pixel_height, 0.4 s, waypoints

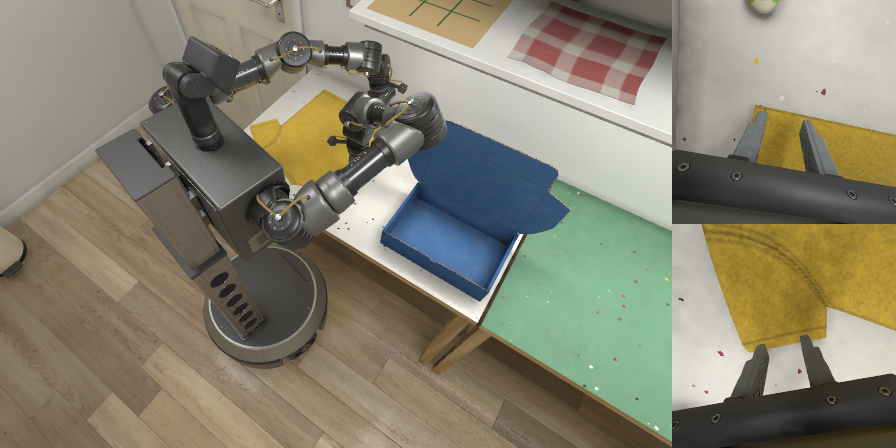R 56 1019 802, 0 100 -1, 11 1 99, 38. L 165 1000 1043, 20 97 -16, -62 0 -78, 39. Base. Camera 1060, -1 86 51, 100 1 0

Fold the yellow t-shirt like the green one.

R355178016500499500500 L382126018500500499500
